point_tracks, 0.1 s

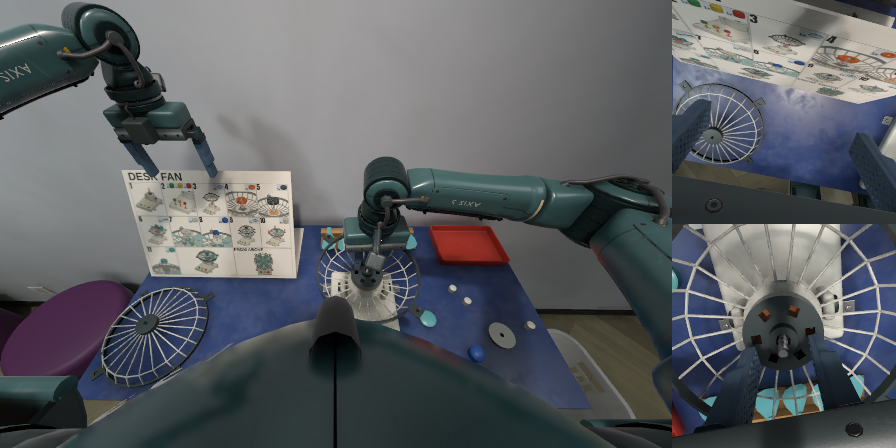R 70 82 479, 0 67 74, -100 4 -4, 39. L -310 -109 450, -1 68 74, 100 1 0, 110. Base. Head 0 48. Camera 1388, 0 -67 -74
0: (375.6, 224.0, 0.390)
1: (381.4, 260.9, 0.480)
2: (354.1, 262.3, 0.477)
10: (143.5, 105.3, 0.362)
11: (213.1, 169.1, 0.450)
12: (148.3, 168.6, 0.450)
base: (0.000, 0.000, 0.000)
head: (-0.002, 0.839)

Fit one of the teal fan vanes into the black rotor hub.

0: (372.8, 202.5, 0.385)
1: (378.3, 241.6, 0.480)
2: (352.6, 248.5, 0.467)
10: (143.4, 105.3, 0.362)
11: (213.1, 169.1, 0.450)
12: (148.3, 168.6, 0.450)
